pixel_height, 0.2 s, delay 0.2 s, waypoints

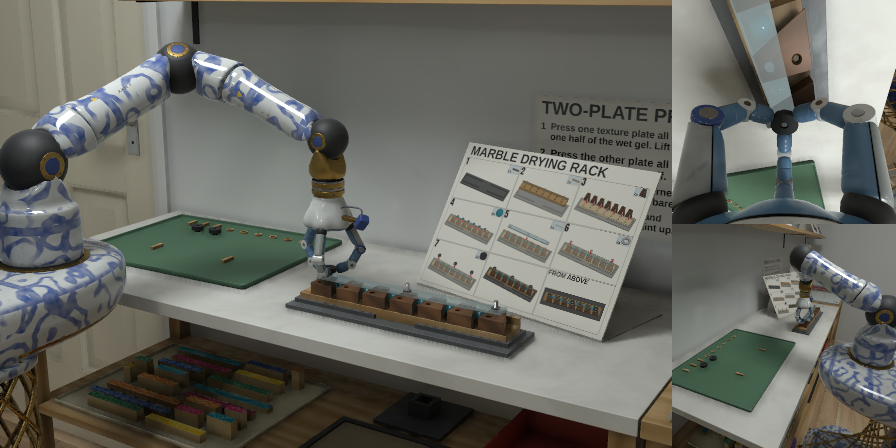R -19 538 1660, -1 100 0, -98 -1 -21, 25, tips 0 -21 132, 19 9 132, -18 11 132. Base. Camera 597, 0 26 97, 100 1 0

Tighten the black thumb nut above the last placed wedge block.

R328272059500501500485t500500501i498499500m502498500 B500500500
